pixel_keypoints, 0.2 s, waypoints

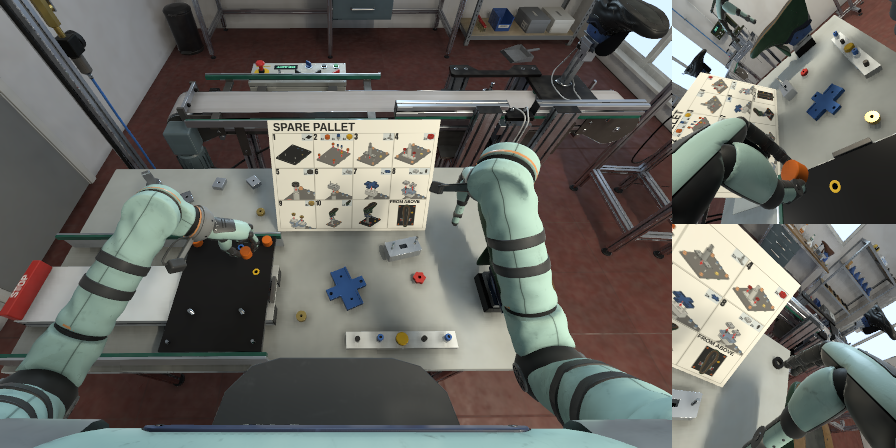R 251 -45 610, 0 56 83, 34 -78 53, 81, tips 13 -10 103, 18 89 104, 3 90 105. L -194 57 636, 0 56 83, -92 32 -22, 9, tips 13 -24 104, 13 -54 105, 6 -37 53. Base. Head 0 54. Camera 717, 0 -57 -82

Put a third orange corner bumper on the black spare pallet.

R644401499618494500624440499 L392528462404574468414570463t501489497i501511497m500500501 B500500500
